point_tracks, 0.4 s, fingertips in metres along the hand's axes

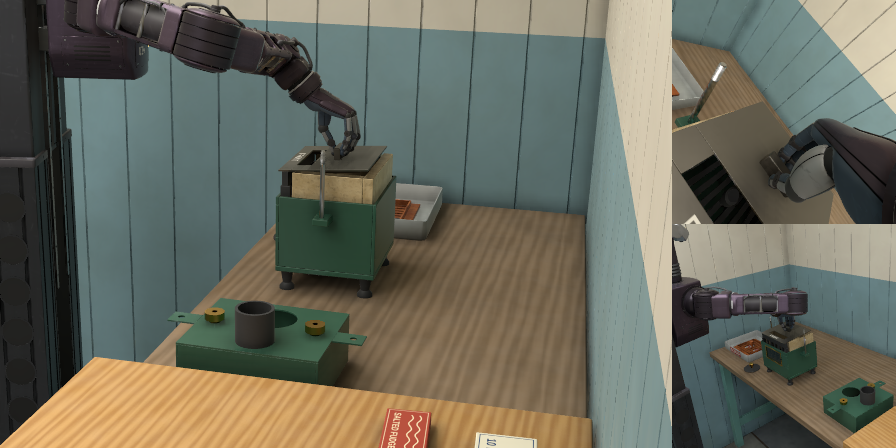R 7 -136 1886, 7 96 26, 100 -8 1, 6, tips 13 30 104, 18 50 106, 4 47 105, -10 43 102, -23 44 92. Base. Camera 683, 3 -95 -30
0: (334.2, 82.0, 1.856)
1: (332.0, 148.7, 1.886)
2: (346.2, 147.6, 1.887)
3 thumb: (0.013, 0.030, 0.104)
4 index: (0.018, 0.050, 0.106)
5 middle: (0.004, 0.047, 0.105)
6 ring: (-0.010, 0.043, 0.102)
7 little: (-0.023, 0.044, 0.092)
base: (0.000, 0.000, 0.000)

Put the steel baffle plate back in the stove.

0: (337.8, 83.7, 1.854)
1: (334.0, 149.9, 1.886)
2: (345.0, 149.6, 1.887)
3 thumb: (0.013, 0.067, 0.081)
4 index: (0.016, 0.027, 0.094)
5 middle: (0.004, 0.036, 0.099)
6 ring: (-0.009, 0.036, 0.098)
